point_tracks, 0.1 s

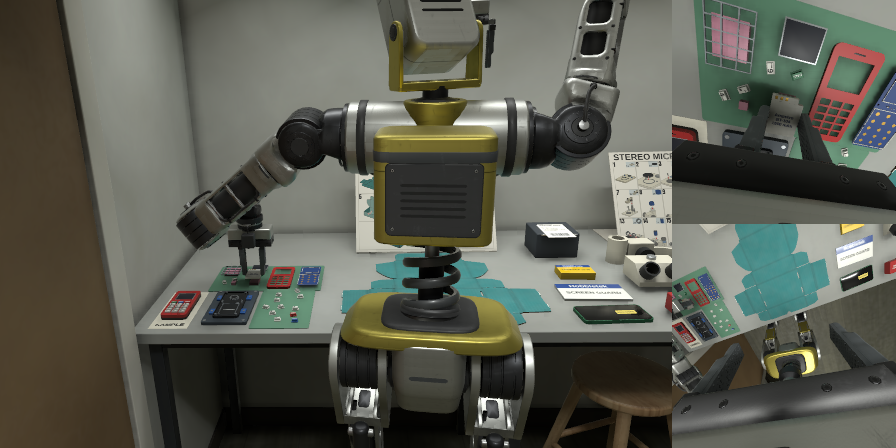R 258 -341 1131, 3 95 31, 98 3 -17, 110. L -218 122 1423, 3 95 31, 100 -2 -5, 37. Base. Camera 589, -3 -95 -31
0: (459.7, 0.3, 1.094)
1: (426.0, 62.4, 1.142)
2: (489.1, 60.8, 1.120)
10: (249.2, 226.0, 1.386)
11: (263.5, 268.7, 1.422)
12: (242.2, 269.0, 1.424)
base: (0.000, 0.000, 0.000)

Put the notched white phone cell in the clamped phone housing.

0: (459.9, 0.2, 1.094)
1: (426.1, 62.4, 1.142)
2: (489.2, 60.8, 1.120)
10: (244.2, 223.5, 1.355)
11: (258.2, 267.2, 1.392)
12: (238.2, 267.5, 1.394)
